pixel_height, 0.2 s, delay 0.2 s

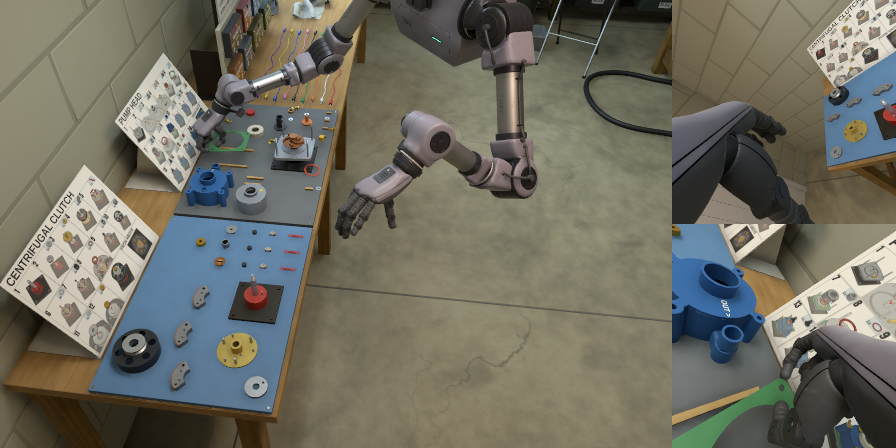R -417 1161 1534, 0 100 0, -84 0 -55, 14, tips 15 25 109, 22 64 109, 5 44 63, -12 42 56, -28 39 51. L 64 825 833, -11 94 -31, 93 21 31, 96, tips 15 12 123, 26 -105 124, 5 -106 125, -16 -106 122, -40 -102 103. Base. Camera 1213, 0 70 71, 100 0 0

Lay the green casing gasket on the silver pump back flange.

R210131124500500500486t502507498i500494497m500501499r500501499l500501499
